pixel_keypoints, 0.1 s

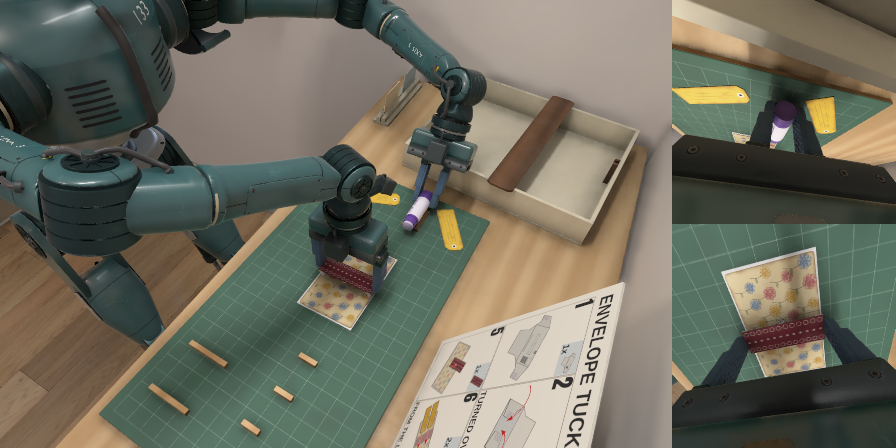R 21 76 781, 3 68 73, 86 36 -37, 95. L 169 -49 902, -24 89 38, 86 38 -35, 23. Base. Camera 665, 0 -67 -74

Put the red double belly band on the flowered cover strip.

R511493499484549498541588501 L608373505604473501572454509 B500500500
